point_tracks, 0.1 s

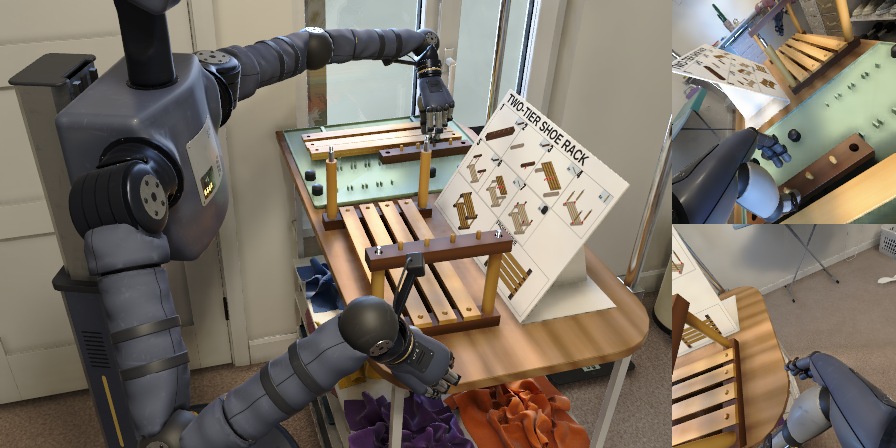R 119 191 1028, -10 14 99, 87 50 2, 96, tips 15 -12 123, 21 106 124, 4 106 125, -13 107 122, -28 104 102. L 230 -226 1692, 0 84 54, -23 -53 82, 37, tips 15 -21 124, 24 -73 125, 6 -73 125, -10 -40 66, -21 -40 59. Base. Camera 806, -1 -84 -55
0: (432.5, 352.7, 0.909)
1: (380.4, 329.9, 1.027)
2: (446.5, 367.6, 1.029)
3: (0.015, -0.012, 0.123)
4: (0.021, 0.106, 0.124)
5: (0.004, 0.106, 0.125)
6: (-0.013, 0.107, 0.122)
7: (-0.028, 0.104, 0.102)
10: (430.4, 87.2, 1.627)
11: (423.0, 128.0, 1.715)
12: (430.8, 137.6, 1.668)
13: (0.015, -0.021, 0.124)
14: (0.024, -0.073, 0.125)
15: (0.006, -0.073, 0.125)
16: (-0.010, -0.040, 0.066)
17: (-0.021, -0.040, 0.059)
base: (0.000, 0.000, 0.000)

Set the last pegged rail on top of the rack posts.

0: (432.4, 352.8, 0.909)
1: (380.2, 329.9, 1.027)
2: (446.4, 367.6, 1.029)
10: (429.4, 90.6, 1.633)
11: (421.9, 131.0, 1.722)
12: (430.0, 140.7, 1.675)
13: (0.015, -0.020, 0.124)
16: (-0.010, -0.040, 0.065)
